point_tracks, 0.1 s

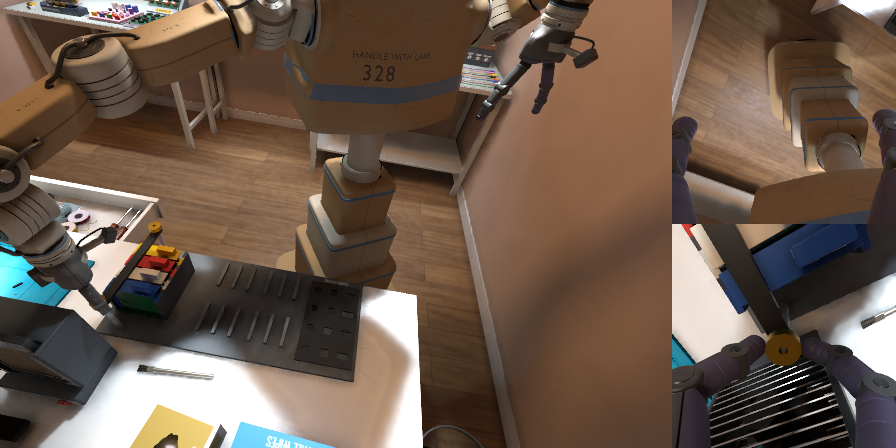R -454 145 583, -11 68 73, 79 50 -35, 26, tips 0 -22 146, 0 21 146. L 352 -227 615, -11 68 72, -92 21 -33, 126, tips 0 75 146, 0 -74 147. Base. Camera 689, 11 -68 -72
0: (61.9, 262.3, 0.496)
1: (89.5, 292.4, 0.591)
2: (102.0, 306.5, 0.575)
3: (0.000, -0.022, 0.146)
4: (0.000, 0.021, 0.146)
10: (547.0, 43.3, 0.528)
11: (482.8, 112.7, 0.591)
12: (536.3, 106.5, 0.639)
13: (0.000, 0.075, 0.146)
14: (0.000, -0.074, 0.147)
base: (0.000, 0.000, 0.000)

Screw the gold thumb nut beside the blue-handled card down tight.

0: (61.6, 262.3, 0.496)
1: (82.3, 297.3, 0.583)
2: (108.5, 301.5, 0.583)
3: (0.000, -0.023, 0.146)
4: (0.000, 0.024, 0.146)
10: (546.7, 43.1, 0.528)
11: (482.7, 112.6, 0.591)
12: (536.2, 106.4, 0.639)
